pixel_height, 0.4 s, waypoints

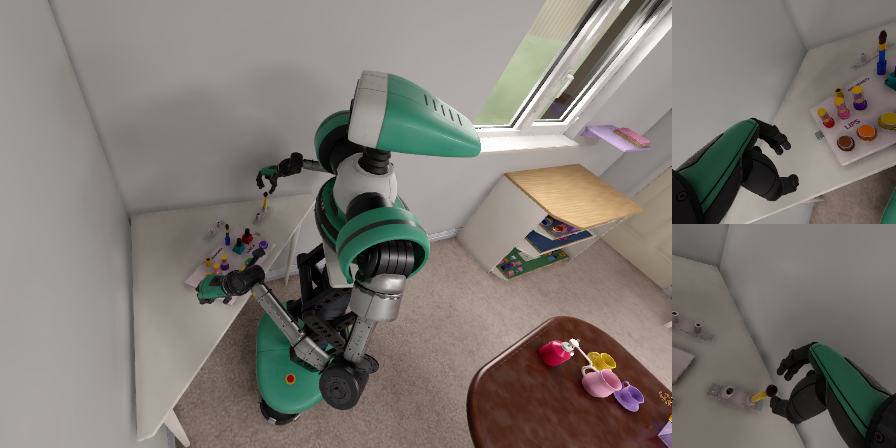R -105 877 1019, -5 100 2, -86 -5 51, 32, tips 15 23 124, 24 70 125, 6 70 125, -10 40 66, -21 39 59. L -165 868 476, 0 100 1, 96 0 -27, 38, tips 15 -21 125, 24 -73 126, 6 -73 126, -10 -40 66, -21 -39 60. Base. Camera 1019, 16 70 70, 97 -23 0

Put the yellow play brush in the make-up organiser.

R265192118500500500499t500502500i500499500m500499500r500500500l500500500 L216297151500500500501t500500500i500500500m500500500r500500500l500500500 B500500500
